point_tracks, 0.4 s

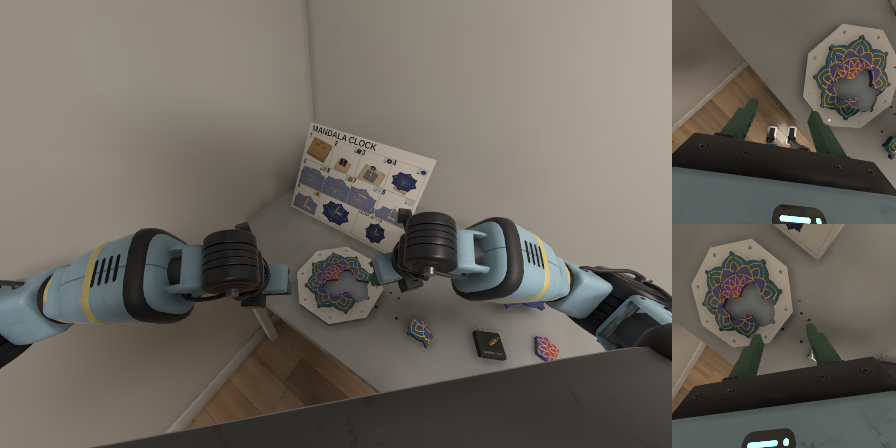R 117 117 525, -8 43 90, 97 -18 17, 60. L -142 141 507, -1 43 90, 100 -4 3, 71. Base. Head -9 46. Camera 595, 0 -70 -72
0: (407.3, 260.5, 0.417)
1: (371.1, 280.1, 0.519)
2: (405.0, 272.2, 0.532)
10: (250.7, 276.5, 0.399)
11: (289.7, 288.3, 0.509)
12: (246.5, 290.3, 0.506)
base: (0.000, 0.000, 0.000)
head: (-0.152, 0.799)

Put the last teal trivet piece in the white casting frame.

0: (406.7, 260.5, 0.417)
1: (370.7, 280.2, 0.519)
2: (404.5, 272.2, 0.532)
10: (250.0, 276.6, 0.399)
11: (289.2, 288.4, 0.509)
12: (246.0, 290.4, 0.506)
base: (-0.014, -0.011, -0.130)
head: (-0.154, 0.798)
